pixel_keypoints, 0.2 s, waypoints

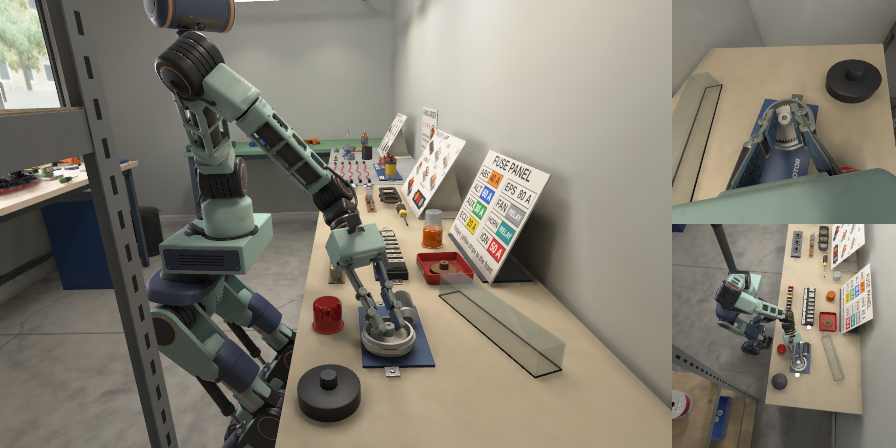R 89 167 693, 34 82 -46, -91 16 -38, 24. Camera 1239, -3 -95 -32

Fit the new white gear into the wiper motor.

R524554499563636503536649496
